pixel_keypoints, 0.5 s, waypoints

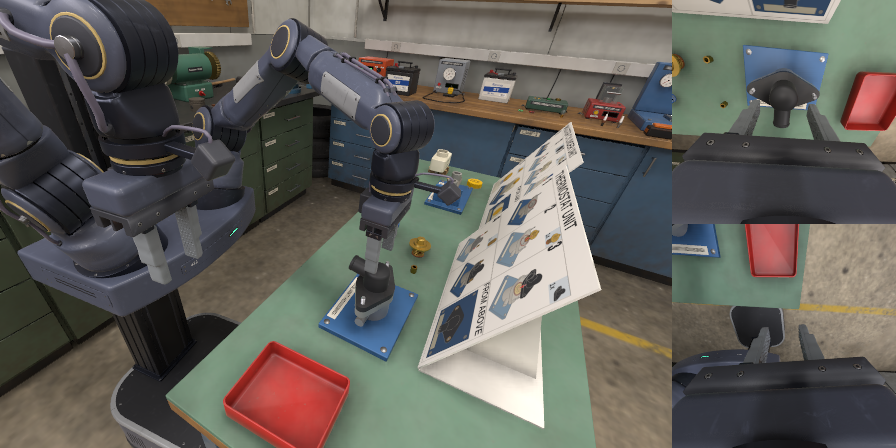R -189 42 378, -6 84 54, -36 48 -80, 40. L 78 53 564, -6 84 54, -49 45 -75, 66. Camera 493, 6 -84 -54

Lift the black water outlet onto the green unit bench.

R316410500 L548497558534589581544567525
